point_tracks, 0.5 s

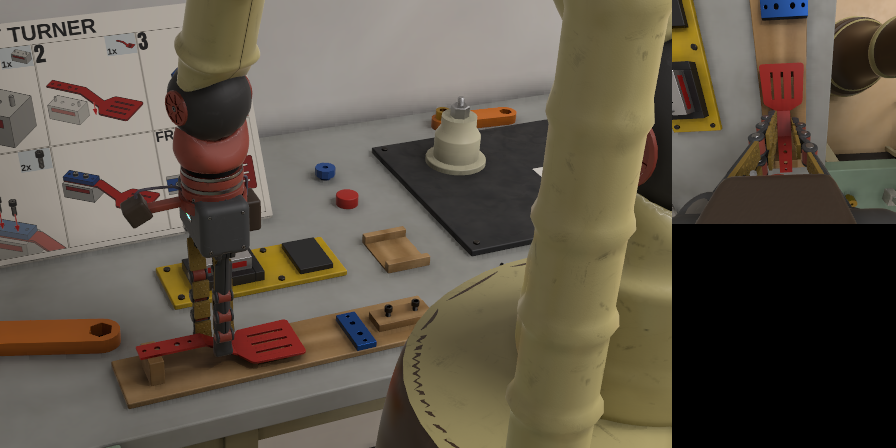R -130 117 1229, -2 87 50, 38 47 -80, 21. Camera 1594, 3 -86 -51
0: (213.4, 235.7, 1.169)
1: (211.5, 319.7, 1.246)
2: (222.6, 340.1, 1.213)

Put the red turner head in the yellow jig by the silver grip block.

0: (213.5, 212.1, 1.158)
1: (212.9, 301.0, 1.230)
2: (221.0, 315.4, 1.207)
